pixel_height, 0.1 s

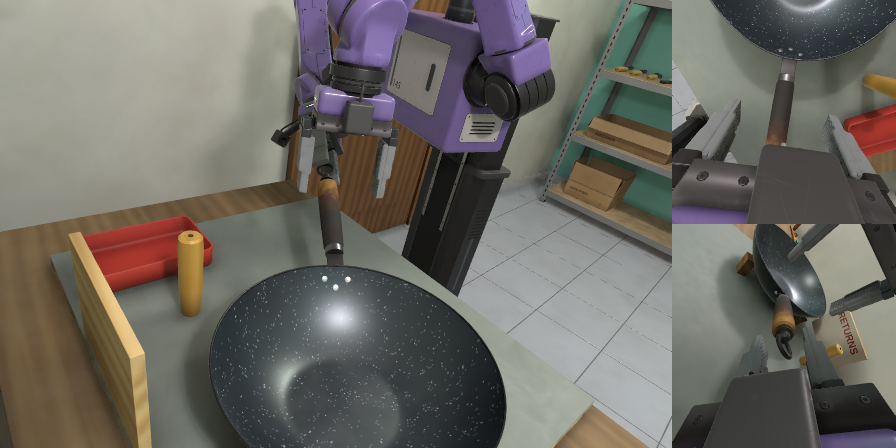R 30 287 664, 14 34 -93, -46 -81 -37, 42. L 49 254 545, 2 99 -13, -99 0 -15, 94. Base. Camera 463, 8 50 86, 99 -16 0

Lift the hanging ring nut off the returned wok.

R324168176510521441500 L340183209 B500500500
